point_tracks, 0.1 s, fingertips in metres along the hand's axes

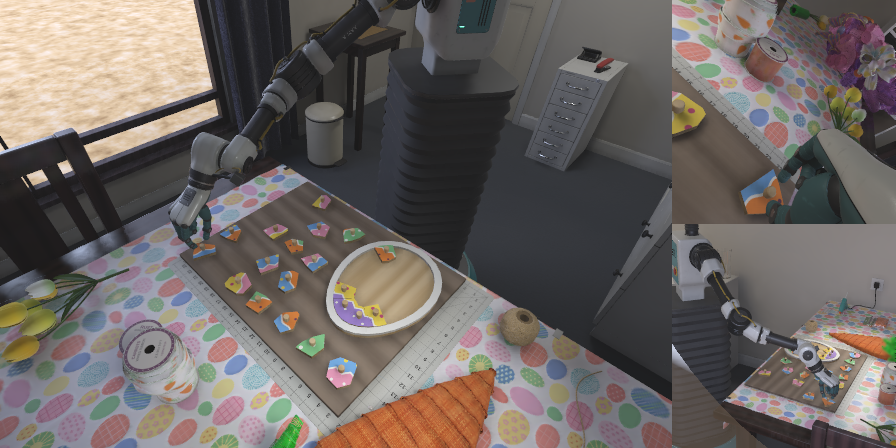R -337 39 946, 0 74 67, -57 55 -61, 11, tips 15 28 124, 15 65 126, 6 44 74, -10 40 66, -21 39 59. Base. Camera 723, 0 -74 -67
0: (185.9, 201.0, 0.866)
1: (203.5, 235.3, 0.956)
2: (193.4, 242.6, 0.937)
3 thumb: (0.015, 0.028, 0.124)
4 index: (0.015, 0.065, 0.126)
5 middle: (0.006, 0.044, 0.074)
6 ring: (-0.010, 0.040, 0.066)
7 little: (-0.021, 0.039, 0.059)
base: (0.000, 0.000, 0.000)

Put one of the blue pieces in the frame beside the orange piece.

0: (187.3, 204.9, 0.873)
1: (203.5, 239.3, 0.961)
2: (195.7, 245.1, 0.946)
3 thumb: (0.015, 0.033, 0.124)
4 index: (0.015, 0.060, 0.126)
5 middle: (0.006, 0.044, 0.075)
6 ring: (-0.009, 0.040, 0.066)
7 little: (-0.020, 0.039, 0.059)
